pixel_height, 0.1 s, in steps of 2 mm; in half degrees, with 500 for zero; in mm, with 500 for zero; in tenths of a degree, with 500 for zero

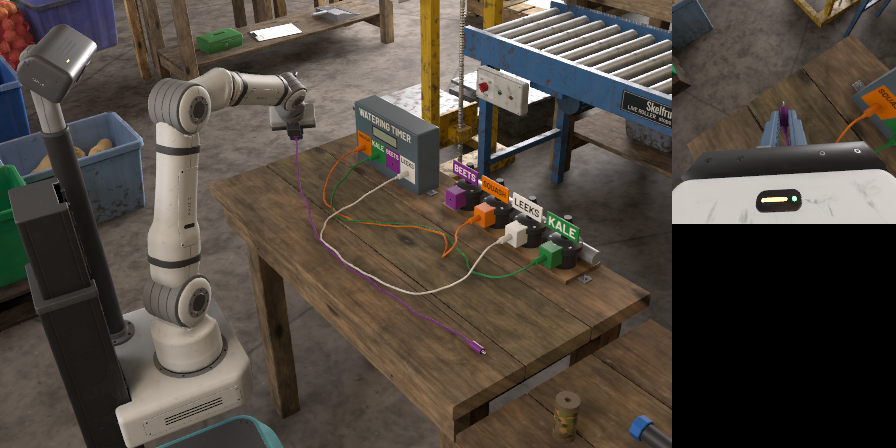R -169 879 1815, -2 80 60, 100 0 4, 12. Base. Camera 1834, -4 54 84, 100 7 0

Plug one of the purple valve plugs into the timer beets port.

R312131480500525500488 B500500500
